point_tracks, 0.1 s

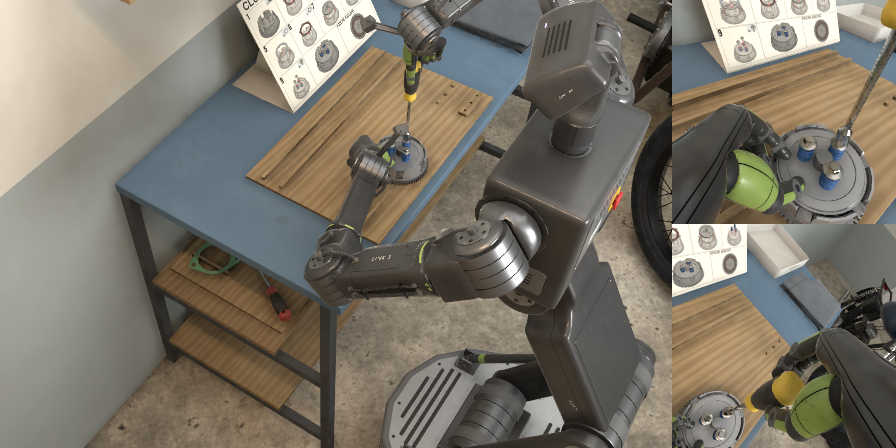R 163 -319 1751, -3 62 78, 28 -75 60, 27, tips 14 24 124, 24 67 126, 6 65 125, -9 41 58, -21 41 52. L 112 -150 1892, 50 17 85, 61 63 -49, 11, tips 18 -28 124, 17 -64 125, 7 -44 73, -10 -41 65, -21 -39 59. Base. Camera 1434, 1 -63 -78
0: (418.3, 25.2, 1.657)
1: (409.7, 78.4, 1.737)
2: (414.6, 64.3, 1.765)
3: (0.014, 0.024, 0.124)
4: (0.024, 0.067, 0.126)
5: (0.006, 0.065, 0.125)
6: (-0.009, 0.041, 0.058)
7: (-0.021, 0.041, 0.052)
10: (359.0, 143.5, 1.790)
11: (388.7, 161.0, 1.884)
12: (380.0, 153.0, 1.900)
13: (0.018, -0.028, 0.124)
14: (0.017, -0.064, 0.125)
15: (0.007, -0.044, 0.073)
16: (-0.010, -0.041, 0.065)
17: (-0.021, -0.039, 0.059)
base: (0.000, 0.000, 0.000)

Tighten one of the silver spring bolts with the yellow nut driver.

0: (417.6, 25.3, 1.657)
1: (407.3, 78.4, 1.737)
2: (416.9, 64.6, 1.765)
3: (0.014, 0.022, 0.124)
4: (0.024, 0.070, 0.126)
5: (0.006, 0.068, 0.125)
6: (-0.009, 0.040, 0.059)
7: (-0.021, 0.041, 0.054)
10: (358.8, 146.3, 1.795)
11: (388.5, 164.5, 1.889)
12: (379.2, 156.1, 1.905)
13: (0.016, -0.027, 0.124)
14: (0.016, -0.066, 0.125)
15: (0.007, -0.044, 0.072)
16: (-0.010, -0.041, 0.064)
17: (-0.021, -0.039, 0.058)
